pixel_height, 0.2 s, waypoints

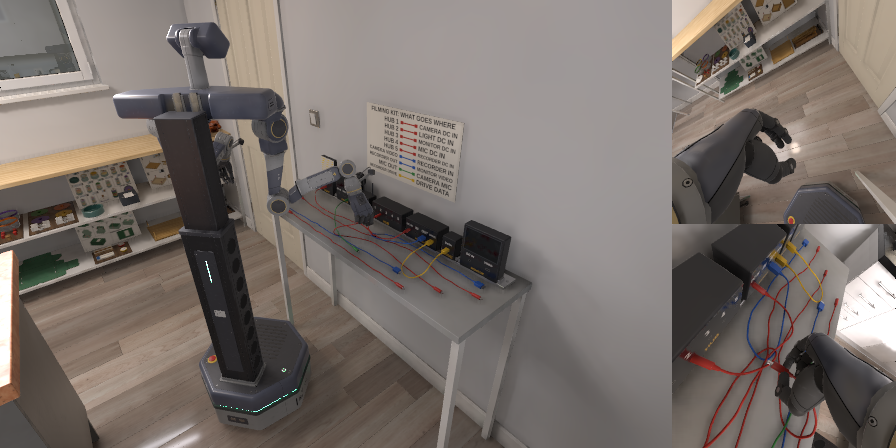R 72 766 1343, -9 96 25, 54 26 -80, 0, tips 18 40 105, 18 59 108, 6 45 62, -10 42 56, -22 42 51. L -568 726 1759, 21 98 -8, 74 -21 -64, 23, tips 15 -28 124, 23 -66 125, 6 -66 125, -10 -40 66, -21 -39 60. Base. Camera 835, -2 49 87, 100 5 0

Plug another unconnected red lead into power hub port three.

R363222066500500500500t504526478i507472477m500500500r500500500l500500500 L229180109t500500500m500500500r500500500l500500500
